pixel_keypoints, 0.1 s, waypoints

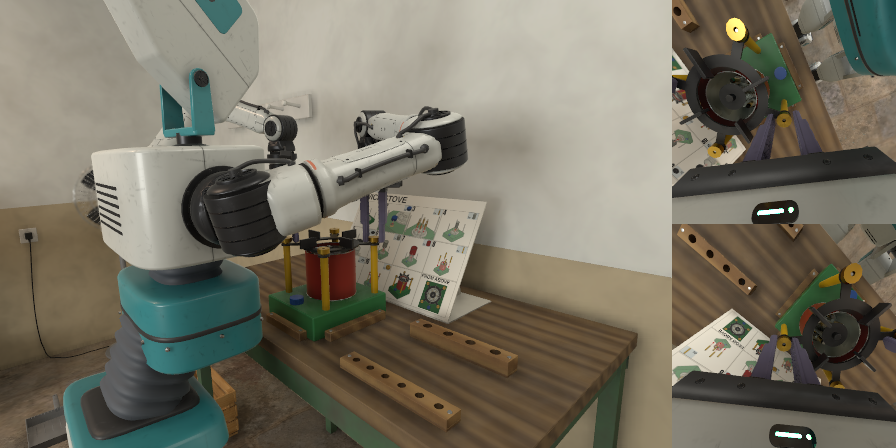R 90 30 932, 3 98 18, -95 -3 30, 26. L -121 34 956, 3 98 19, -93 9 -35, 34. Base. Camera 398, -3 -98 -18

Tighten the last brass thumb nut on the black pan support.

R536442500541518504532517496 L447446499446520506454518493 B500500500
